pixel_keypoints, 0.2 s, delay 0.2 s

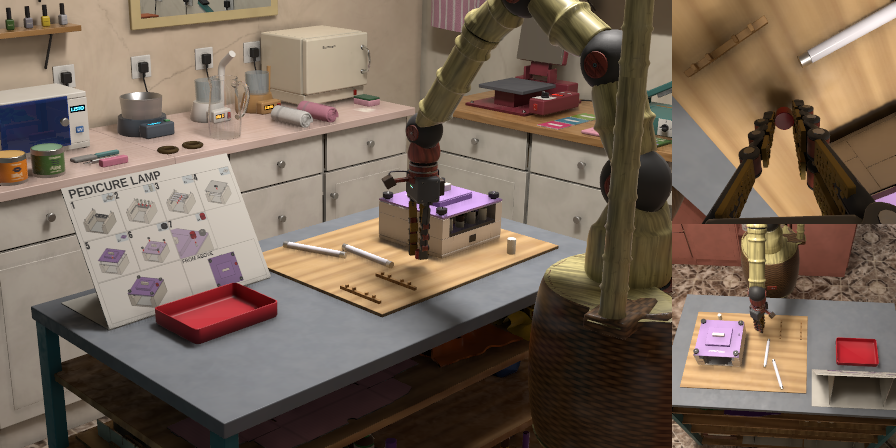R 194 56 2323, 0 95 32, -26 -31 92, 20. Base. Camera 844, 0 -95 -31

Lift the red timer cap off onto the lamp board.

R586479503585557505581549502 B500500500
